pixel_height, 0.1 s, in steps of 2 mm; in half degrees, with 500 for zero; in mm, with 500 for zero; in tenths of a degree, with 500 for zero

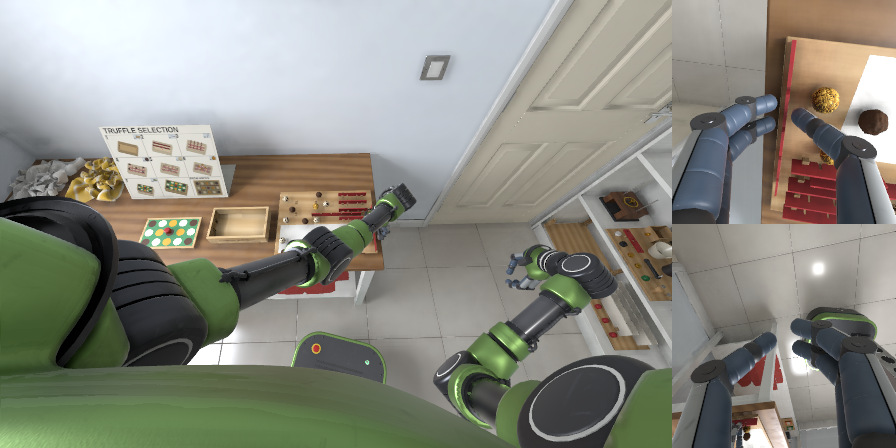R 534 742 237, 0 100 0, -6 0 -100, 13, tips 0 -16 145, 12 15 147, -12 15 147. L 151 867 448, 10 99 0, -99 10 -3, 14, tips 0 16 145, 12 -15 147, -12 -15 147. Base. Camera 1709, 0 87 49, 100 0 0

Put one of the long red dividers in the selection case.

R511275483500500500501t500500501i500500500m500500500 L374233417500500500501t500500500i500500500m500500500 B500500500
